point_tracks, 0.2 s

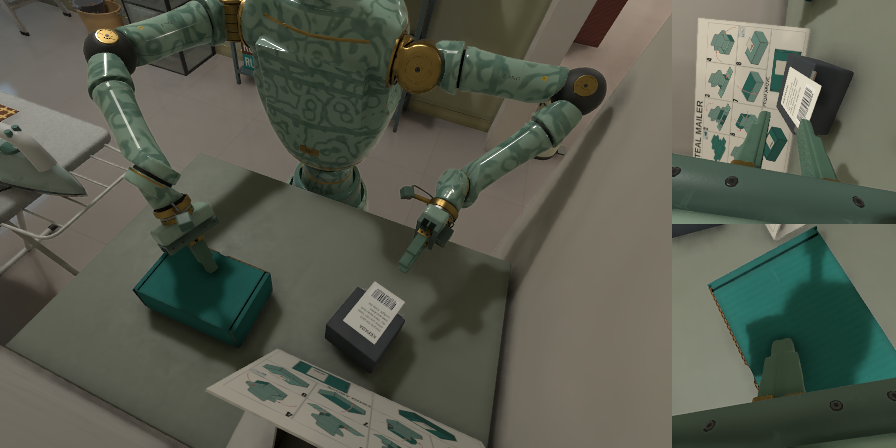R -260 85 742, 33 82 46, -62 56 -55, 0. L 142 82 737, -60 76 -25, 13 39 91, 30. Base. Camera 1532, 6 -61 -79
0: (178.2, 216.0, 0.686)
1: (213.0, 261.4, 0.747)
2: (205.1, 267.5, 0.737)
10: (435.2, 218.5, 0.766)
11: (403.7, 266.5, 0.760)
12: (404.9, 259.5, 0.714)
base: (0.000, 0.000, 0.000)

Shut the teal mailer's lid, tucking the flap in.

0: (178.2, 217.7, 0.690)
1: (212.1, 263.2, 0.751)
2: (204.1, 269.1, 0.740)
10: (435.1, 218.7, 0.766)
11: (403.6, 266.7, 0.759)
12: (404.8, 259.7, 0.714)
